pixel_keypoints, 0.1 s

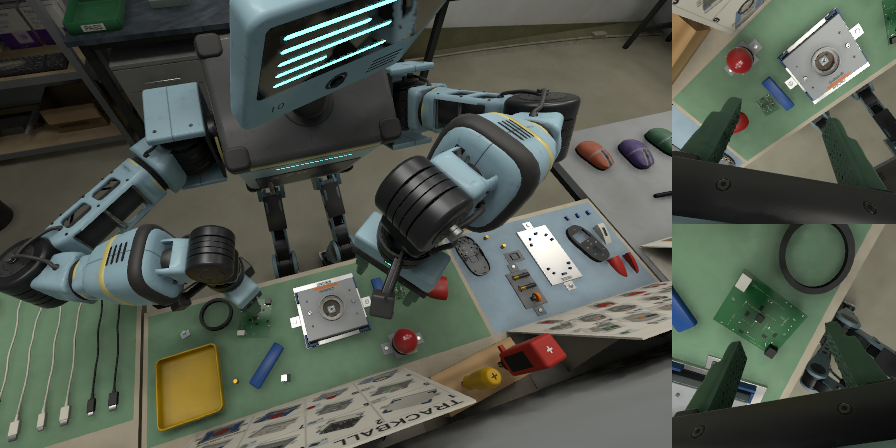R -198 157 668, -2 53 85, -78 -54 31, 72. L 76 89 486, -4 52 85, -81 -52 28, 74. Base. Camera 727, 3 -52 -85

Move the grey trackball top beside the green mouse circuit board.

R391576500 L540528546508552542552611532 B500500500
